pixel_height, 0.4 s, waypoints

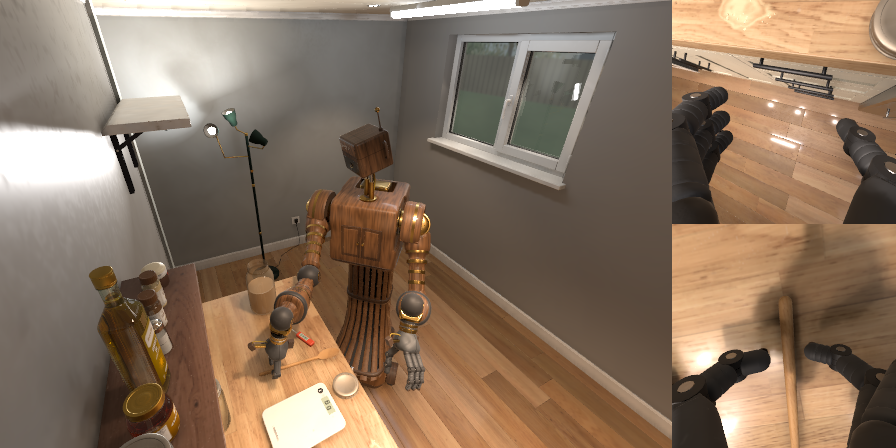R -230 1014 743, -22 97 -8, -33 1 94, 28, tips 0 -21 128, 23 103 129, 0 25 136, -23 103 129. L 202 950 668, -20 81 -56, -55 38 74, 100, tips 0 60 145, 23 -58 147, 0 -58 147, -23 -58 147. Camera 1034, 0 50 87, 100 1 0

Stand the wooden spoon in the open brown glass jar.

R273370003500500500494t500500500i500500500m500494495r500500500 L399376083501500499499t500501500i500498500m500501500r500500500
